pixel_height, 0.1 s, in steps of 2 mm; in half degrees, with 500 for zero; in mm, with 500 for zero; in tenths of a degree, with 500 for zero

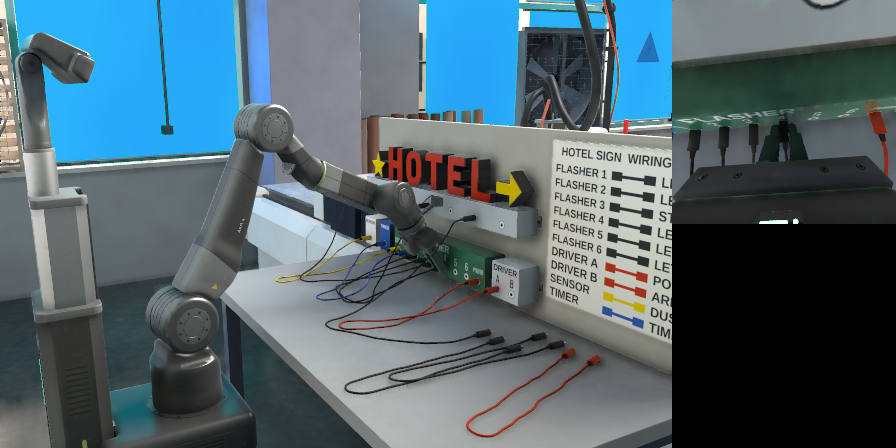R 250 453 1560, 52 82 25, 43 0 -90, 12. Base. Camera 1383, 0 21 98, 100 2 0

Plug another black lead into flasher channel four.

R437264465499500499515 B501500500
